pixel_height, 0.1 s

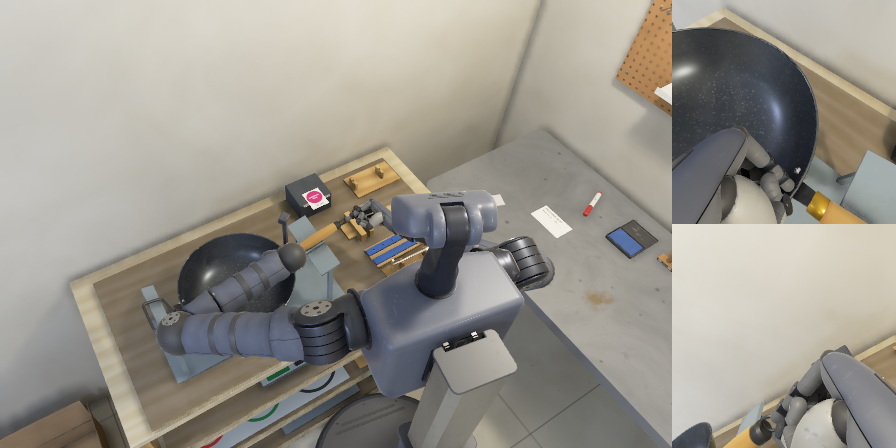R 61 1245 1007, -96 21 -19, -22 -8 97, 0, tips 21 44 80, 17 47 124, 6 43 75, -10 40 66, -22 38 60. L -112 1279 892, 37 76 53, 92 -39 -8, 0, tips 21 -44 80, 16 -57 127, 6 -44 74, -10 -40 66, -22 -39 60. Base. Camera 1478, 1 78 62, 100 -2 0

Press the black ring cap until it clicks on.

R344221229499498500500t500500501i500499499m500500501r500499500l500500500 L289255196501503498500t500500500i504520493m500500500r500500500l500500501 B500500500
